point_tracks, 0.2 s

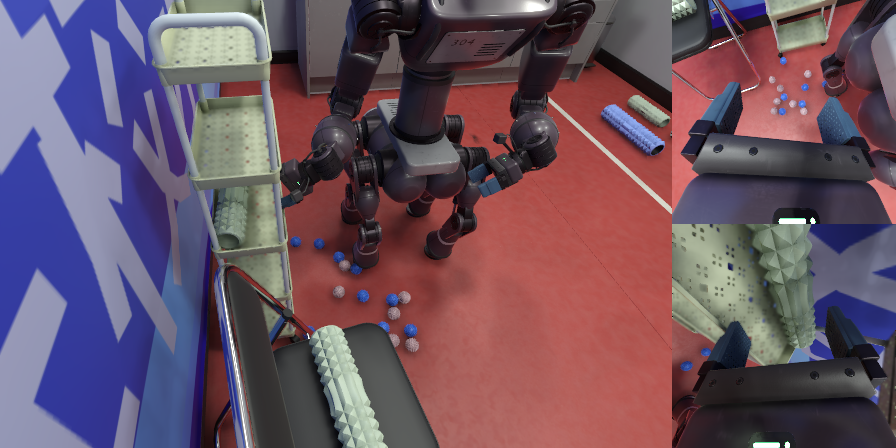R -173 -93 1058, -87 37 33, -49 -60 -63, 94. L 404 -117 1086, -84 46 28, 4 -47 88, 94. Camera 1349, 3 -69 -73
0: (309.1, 171.4, 1.019)
1: (284.1, 202.6, 1.094)
2: (259.4, 175.4, 1.022)
10: (519.3, 160.3, 1.052)
11: (472.3, 174.6, 1.136)
12: (484.0, 189.7, 1.036)

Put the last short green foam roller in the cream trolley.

0: (325.5, 176.5, 0.998)
1: (300.5, 208.6, 1.076)
2: (275.2, 182.1, 1.005)
10: (519.5, 160.3, 1.052)
11: (472.5, 174.6, 1.136)
12: (484.2, 189.7, 1.035)
